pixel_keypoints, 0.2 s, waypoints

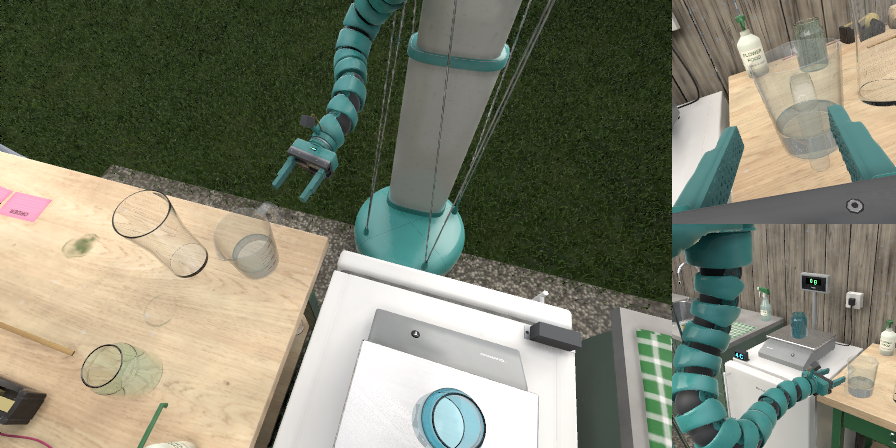R -103 -78 765, -50 80 -32, -85 -41 32, 67. Camera 743, -5 -51 -86

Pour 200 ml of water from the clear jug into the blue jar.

R476386515465451512434430509
